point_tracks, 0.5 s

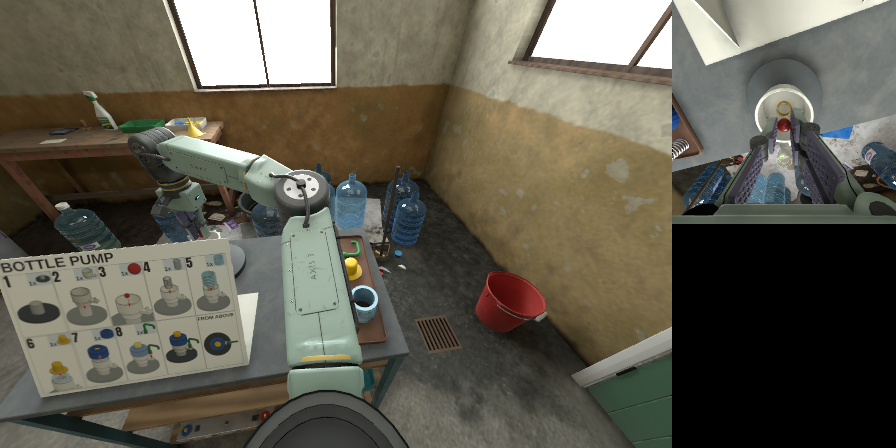R -387 22 641, 0 76 65, -99 -10 12, 16. Base. Camera 584, 0 -76 -65
0: (181.2, 195.2, 0.564)
1: (205.7, 231.2, 0.639)
2: (194.2, 229.9, 0.644)
base: (0.000, 0.000, 0.000)

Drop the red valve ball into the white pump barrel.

0: (186.9, 207.1, 0.585)
1: (209.5, 240.5, 0.661)
2: (199.1, 239.3, 0.665)
